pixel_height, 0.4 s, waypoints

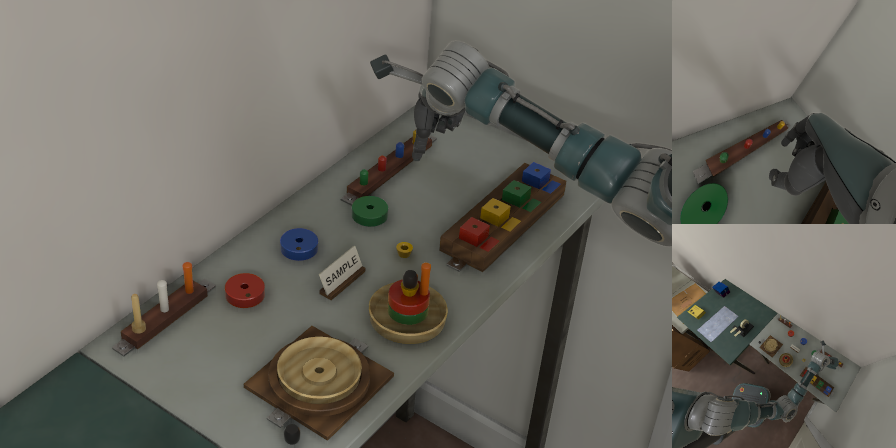R 144 991 1419, -17 99 3, 15 -1 99, 25, tips 15 19 124, 15 75 126, 7 44 74, -10 40 66, -22 39 60. Base. Camera 1077, 1 63 78, 100 -2 0

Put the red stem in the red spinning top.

R385143064499477481501t500500500i500501500m500500500r500500500l500500500
